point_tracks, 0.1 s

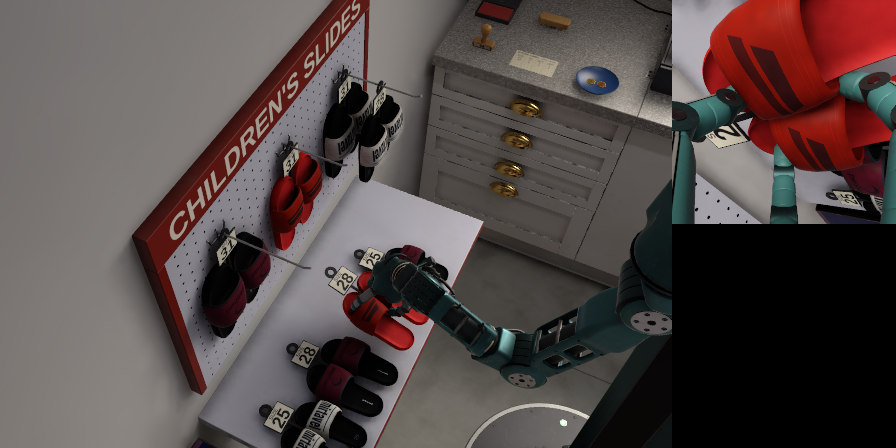R 82 160 1577, -35 41 84, 0 90 -44, 70, tips 0 -35 156, 45 26 154, -37 21 161. Camera 1444, -1 -62 -79
0: (395.4, 276.9, 1.476)
1: (372.0, 277.0, 1.597)
2: (372.9, 315.5, 1.558)
3: (0.000, -0.035, 0.156)
4: (0.045, 0.026, 0.154)
5: (-0.037, 0.021, 0.161)

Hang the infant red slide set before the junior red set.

0: (400.9, 275.3, 1.461)
1: (372.7, 274.7, 1.576)
2: (372.7, 307.8, 1.546)
3: (0.000, -0.030, 0.155)
4: (0.022, 0.015, 0.150)
5: (-0.027, 0.016, 0.160)
